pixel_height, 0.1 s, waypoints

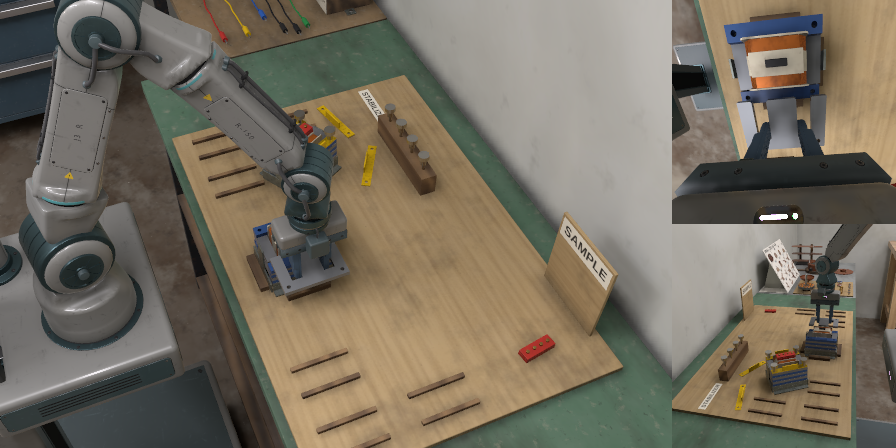R -48 1034 807, -1 100 3, 92 0 38, 38. Base. Camera 1138, 0 76 66, 100 1 0

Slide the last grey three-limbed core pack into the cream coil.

R308267089500500500463 B500500500
